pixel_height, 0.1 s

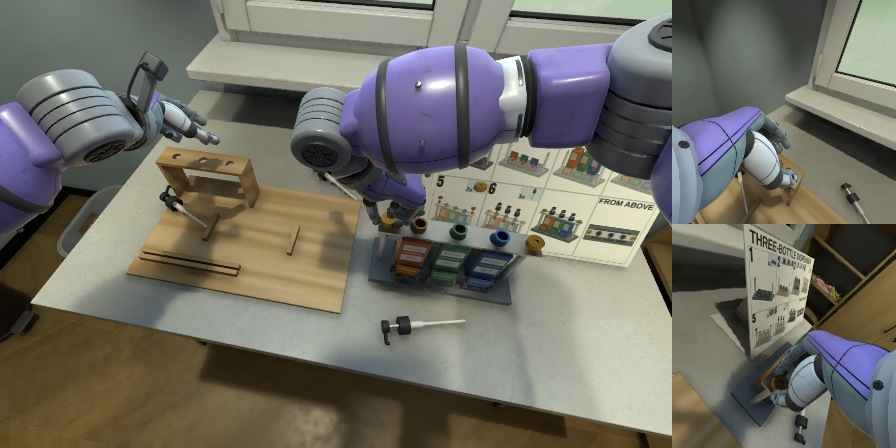R 89 418 313, 0 100 0, 100 0 9, 20, tips 16 27 124, 24 63 126, 6 62 125, -10 43 56. L -221 330 427, 46 78 42, 67 0 -74, 34, tips 15 -22 125, 24 -71 125, 7 -71 125, -10 -40 66. Base. Head 3 54. Camera 573, 0 81 58, 100 0 0

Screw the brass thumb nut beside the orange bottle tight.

R388214162500481500504t500498500i499502500m500503500r500500500 L203130243500500500501t500500500i500500500r500500500 B500500500 E500499
